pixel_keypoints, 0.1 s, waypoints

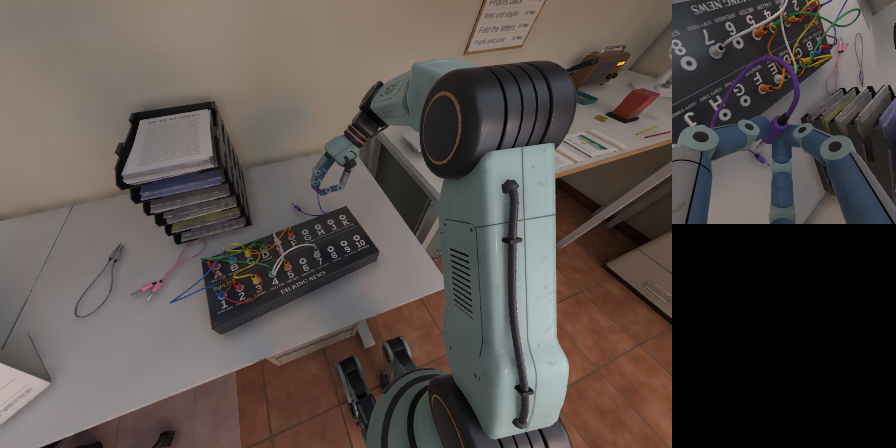R -52 -106 622, -62 69 38, -74 -67 1, 6, tips 0 -22 146, 3 2 146, -7 2 147. Base. Camera 1394, 0 -62 -79

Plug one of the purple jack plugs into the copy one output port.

R497391491471448461463435475t500517492i479488484m524488482 B500500500
